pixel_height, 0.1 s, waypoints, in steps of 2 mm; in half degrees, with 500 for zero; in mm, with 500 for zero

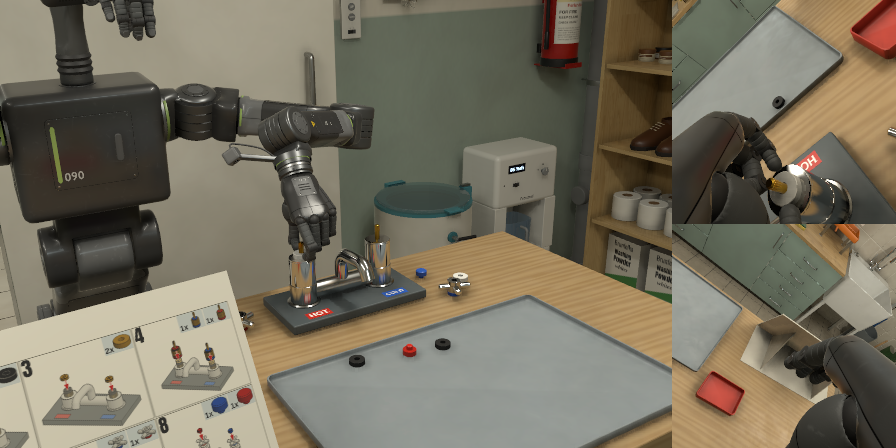R -282 62 1001, 0 100 0, 47 0 -88, 96, tips 15 -12 123, 21 106 124, 4 106 125, -13 107 122, -28 104 102. L -72 451 1076, 0 100 0, -39 -1 92, 18, tips 17 -24 106, 17 -70 107, 6 -43 74, -10 -40 66, -21 -39 60. Camera 1402, -1 34 94, 100 4 0

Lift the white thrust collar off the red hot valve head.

R135026670500501500500 L302258474500499500495t500496500i500504500m500500500r500500500l500500500
